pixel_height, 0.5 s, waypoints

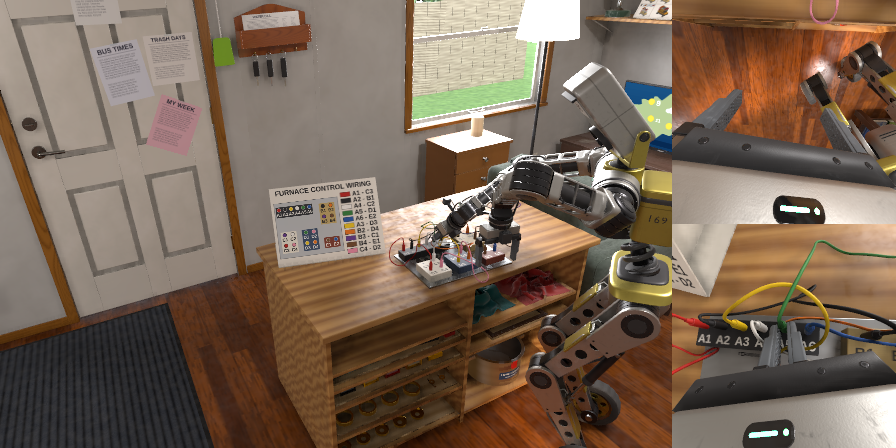R 342 926 1679, -40 76 51, 79 0 62, 11. L 460 819 1327, -1 100 0, 97 1 26, 110. Base. Camera 990, -2 45 89, 100 5 0

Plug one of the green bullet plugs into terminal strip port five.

R435240047499500500489 L495258169500500500500 B500500500
